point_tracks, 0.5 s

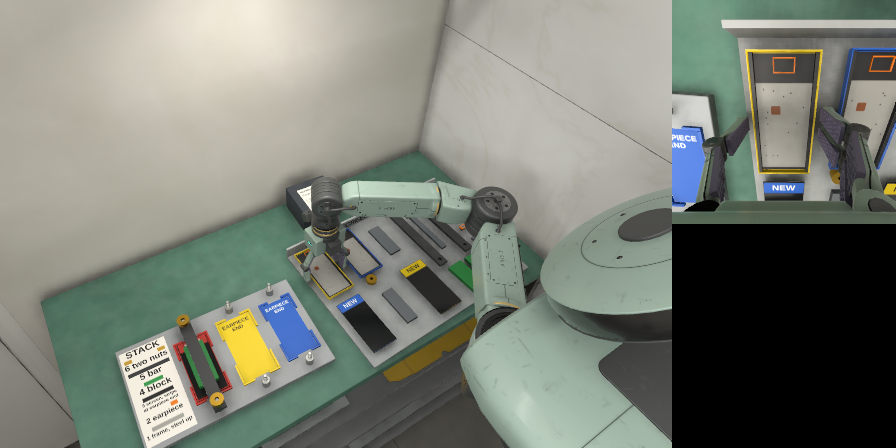R -31 110 1247, -4 68 73, 82 -39 41, 86. Base. Camera 1021, 4 -68 -73
0: (323.9, 235.2, 1.159)
1: (304.8, 275.6, 1.225)
2: (339.8, 257.7, 1.269)
base: (0.000, 0.000, 0.000)

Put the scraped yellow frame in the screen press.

0: (324.0, 234.9, 1.158)
1: (307.2, 274.2, 1.227)
2: (337.5, 258.7, 1.265)
